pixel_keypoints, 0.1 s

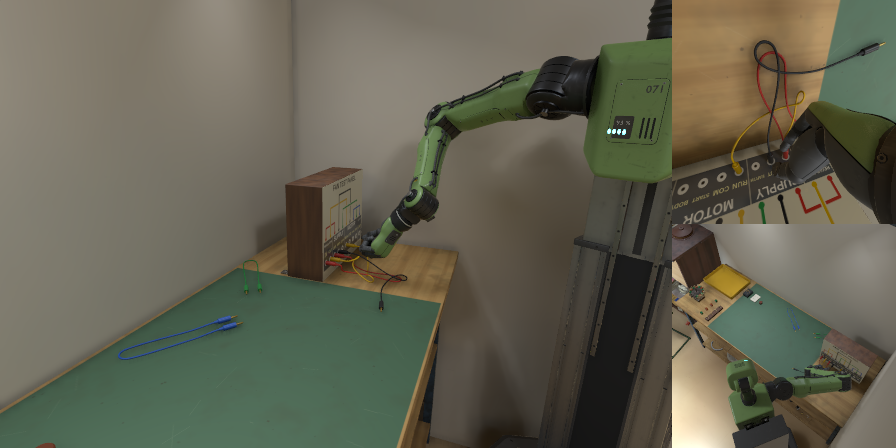R 83 58 1176, -62 4 79, -26 93 -25, 10, tips 15 29 124, 15 64 126, 6 43 74, -10 40 66. Base. Camera 478, 1 -96 -28

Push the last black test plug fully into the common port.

R559528482532527489529536489t500500500i500500500m500500500r500500500 B500500500
